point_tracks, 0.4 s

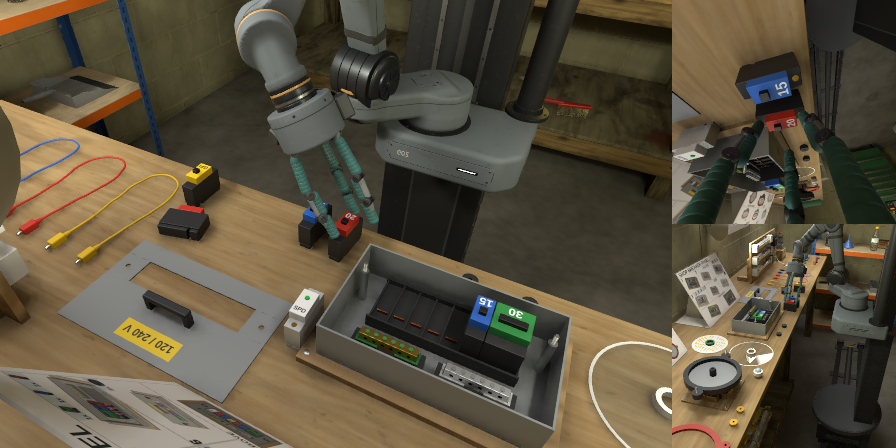R 26 -11 747, 41 83 38, 7 -44 89, 62. Camera 1401, 3 -75 -66
0: (319.4, 149.7, 0.701)
1: (350.1, 227.6, 0.710)
2: (352.2, 205.6, 0.783)

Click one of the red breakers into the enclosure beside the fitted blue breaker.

0: (319.9, 150.3, 0.703)
1: (350.6, 228.1, 0.711)
2: (352.7, 206.3, 0.784)
